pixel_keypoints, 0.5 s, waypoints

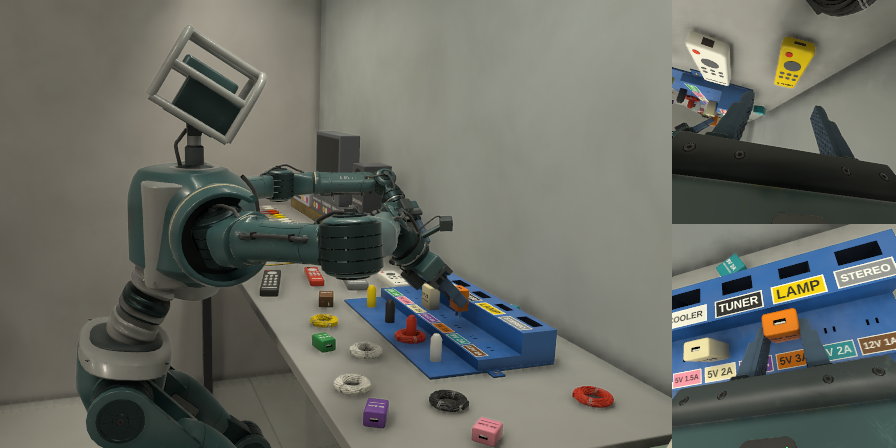R 230 141 1288, 66 66 36, 31 19 -93, 35. L 211 47 1782, 36 80 -48, 86 -8 50, 68. Base. Camera 463, 2 -98 -19

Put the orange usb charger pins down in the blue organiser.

R579557502614613490619618514 L559479502588530500566534503
